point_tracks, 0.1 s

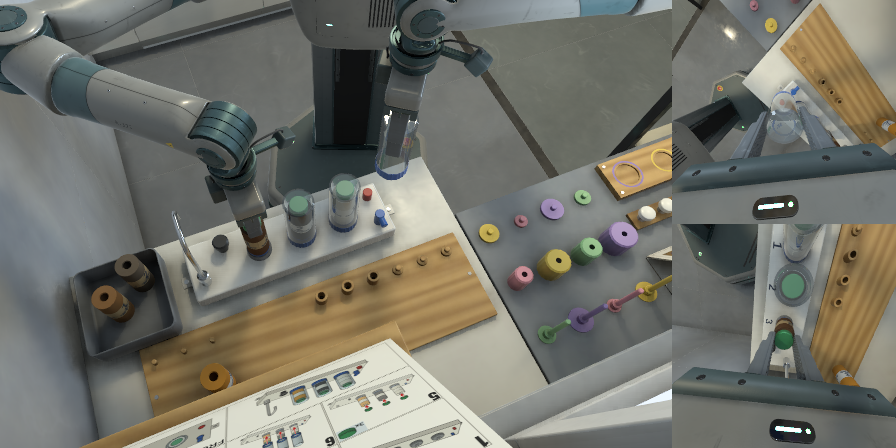R -151 -6 893, -2 42 91, 38 84 -39, 33. L 101 -149 823, -1 43 90, -25 87 -42, 58. Base. Camera 964, 1 -43 -90
0: (239.0, 186.6, 0.784)
1: (245.0, 207.3, 0.903)
2: (254.4, 232.5, 0.883)
10: (407.2, 81.1, 0.715)
11: (392.0, 151.0, 0.807)
12: (401.4, 113.0, 0.840)
base: (0.000, 0.000, 0.000)

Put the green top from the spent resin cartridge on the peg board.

0: (237.9, 184.0, 0.765)
1: (244.9, 207.4, 0.882)
2: (253.1, 229.3, 0.865)
10: (407.2, 80.8, 0.715)
11: (392.8, 147.7, 0.809)
12: (400.7, 115.7, 0.837)
